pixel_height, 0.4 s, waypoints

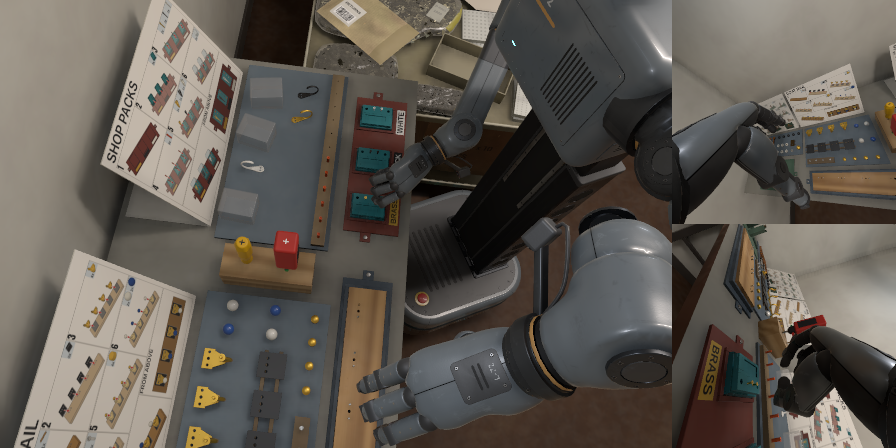R 142 1023 475, -68 73 6, -46 -36 -81, 5, tips 17 31 107, 25 62 109, 6 44 75, -13 40 66. L 120 540 43, 0 100 0, 94 0 34, 96, tips 17 13 122, 29 -106 123, 6 -107 125, -18 -107 121. Base. Camera 1097, 5 93 36, 100 -6 0

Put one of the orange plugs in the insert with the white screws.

R373187080495499451500t500500500i500501500m500500500r500500500 L423376557 B500500500
